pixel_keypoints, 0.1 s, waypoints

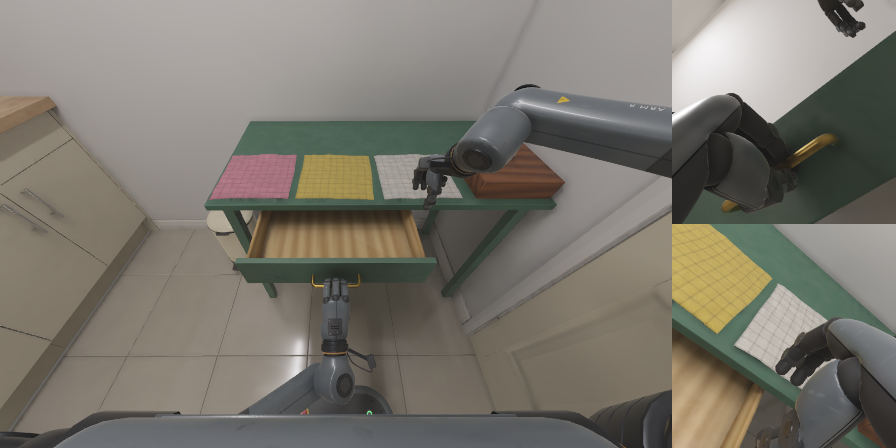R 218 -74 556, -1 66 75, 0 -75 66, 54, tips 17 11 123, 27 82 125, 6 82 124, -13 41 66. L 11 170 621, -1 -50 87, 2 87 50, 0, tips 17 -44 122, 24 -54 124, 6 -51 124, -14 -58 120. Base. Head 0 49. Camera 1285, 0 -66 -75

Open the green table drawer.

R603389496590472492582439501t500500500i500500500m500500500r500500500 L504653483503598486503590485t505470482i498520490m500510495r500504498 B500500500 E500500
